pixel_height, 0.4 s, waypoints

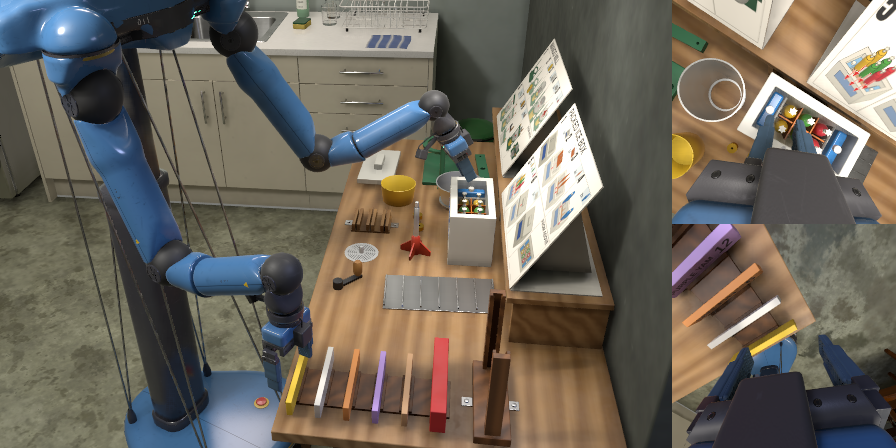R -121 947 1000, 0 100 0, -52 0 -86, 94. L 318 871 1630, 44 89 7, 22 -3 -98, 28. Base. Camera 1063, -2 53 85, 100 3 0

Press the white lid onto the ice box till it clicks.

R289365116500500500500 L437154181486460516511 B500500500
